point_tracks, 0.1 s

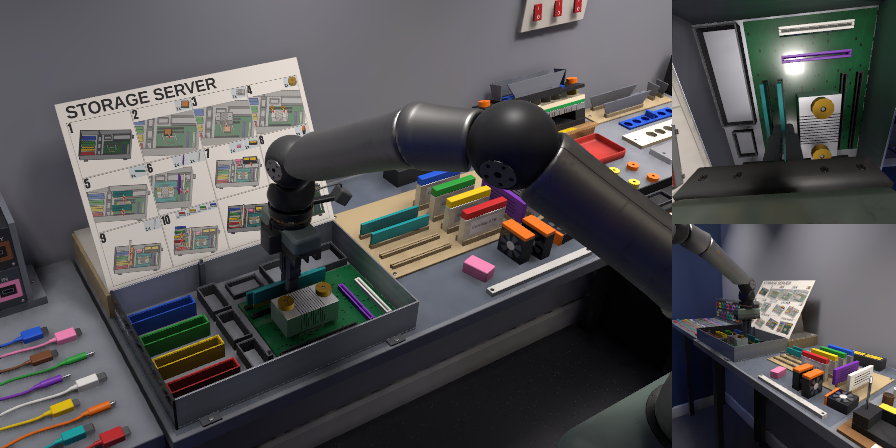R -75 92 1206, -5 82 57, 53 51 -68, 5. Camera 825, 4 -82 -57
0: (289.7, 218.9, 1.137)
1: (285.2, 275.5, 1.214)
2: (292.6, 283.9, 1.197)

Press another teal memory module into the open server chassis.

0: (290.2, 222.3, 1.141)
1: (286.2, 279.2, 1.216)
2: (292.2, 286.1, 1.202)
